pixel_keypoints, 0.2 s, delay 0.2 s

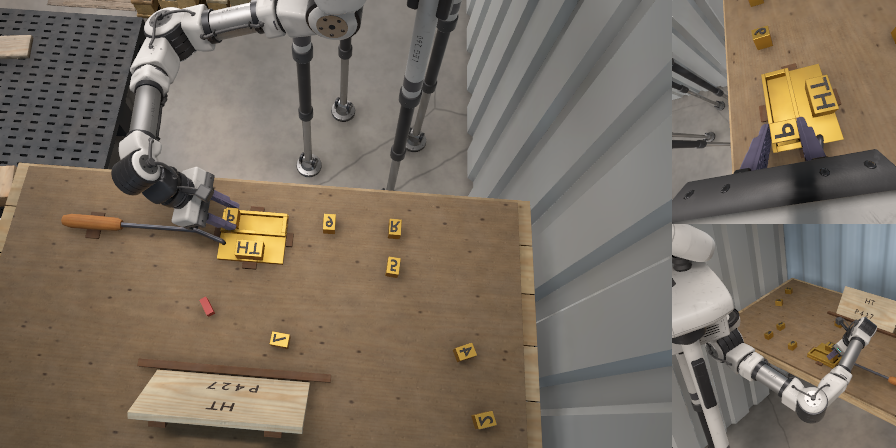R -219 -18 1106, 60 33 73, -9 93 -35, 36. Base. Camera 1878, 0 -35 -94

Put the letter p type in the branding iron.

R348456507395472505392502508
